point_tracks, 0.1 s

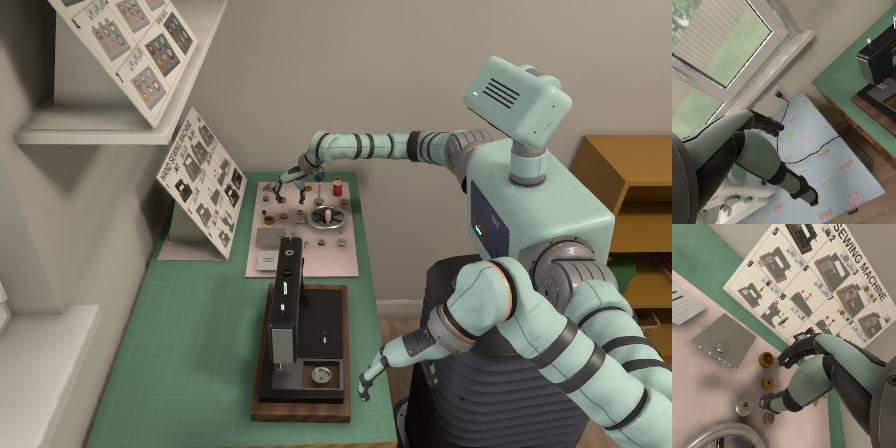R -132 -70 1565, -2 81 59, -99 -11 11, 49, tips 13 8 105, 20 70 105, 5 70 105. L 88 224 753, -3 80 59, 98 -9 16, 81, tips 13 10 103, 18 -89 104, 3 -90 105. Base. Camera 966, 3 -81 -59
0: (288.5, 162.6, 1.495)
1: (301.3, 200.0, 1.562)
2: (277.9, 197.6, 1.569)
3: (0.013, 0.008, 0.105)
4: (0.020, 0.070, 0.105)
5: (0.005, 0.070, 0.105)
10: (407.6, 323.8, 0.682)
11: (432.9, 378.7, 0.761)
12: (363.3, 388.4, 0.745)
13: (0.013, 0.010, 0.103)
14: (0.018, -0.089, 0.104)
15: (0.003, -0.090, 0.105)
base: (0.000, 0.000, 0.000)

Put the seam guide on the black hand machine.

0: (281.3, 156.1, 1.536)
1: (293.7, 193.4, 1.601)
2: (271.4, 189.7, 1.614)
3: (0.013, 0.007, 0.105)
10: (407.7, 323.7, 0.682)
11: (433.0, 378.8, 0.761)
12: (363.4, 388.4, 0.745)
